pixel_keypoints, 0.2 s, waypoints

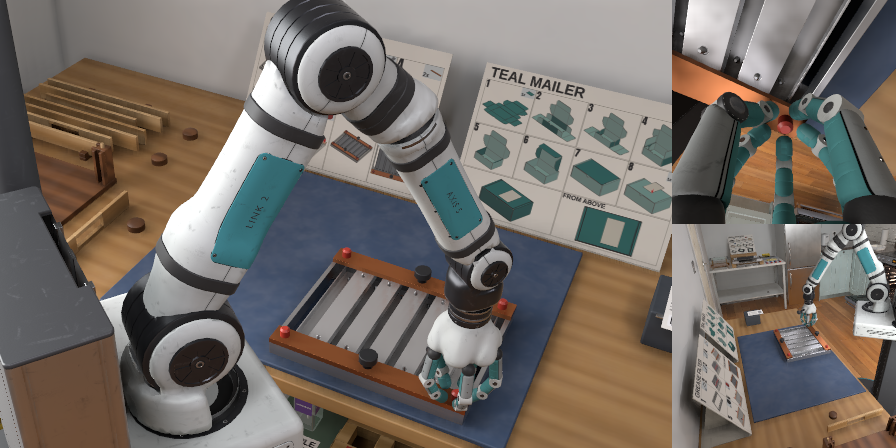R 179 246 1319, -4 81 59, 61 49 -62, 27, tips 0 -22 146, 21 -7 147, 13 17 146, -13 18 147, -21 -7 147. Base. Camera 1833, 4 -80 -59

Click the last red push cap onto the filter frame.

R629641490606713494634750487t500491500i508497500m505507500r495507500l492497500 B500500500
